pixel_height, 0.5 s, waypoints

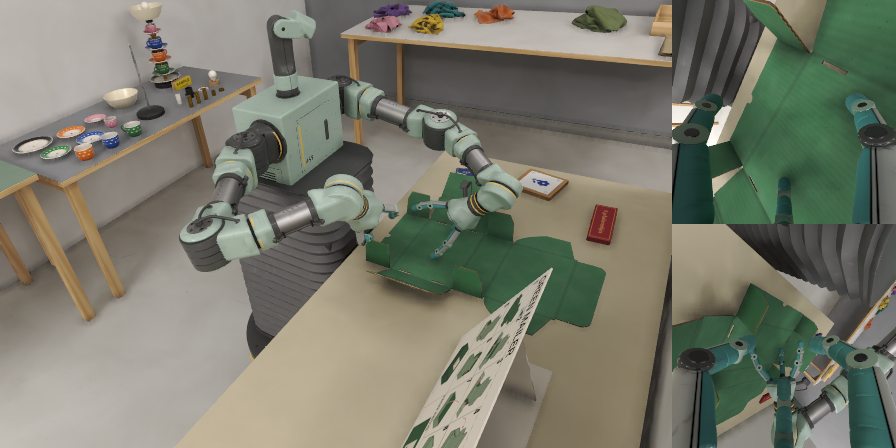R 36 703 1004, 29 70 65, 38 -71 59, 66, tips 0 -44 147, 34 20 147, -34 20 147. L 203 833 1116, -59 72 38, 77 35 54, 142, tips 0 82 147, 71 -41 147, -71 -41 147. Base. Camera 878, -5 58 82, 100 8 0

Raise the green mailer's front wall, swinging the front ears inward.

R366211163532498485493t500506500i498499499m502499499 L434231036501500502500t500497501i499500500m486506495 B500500500
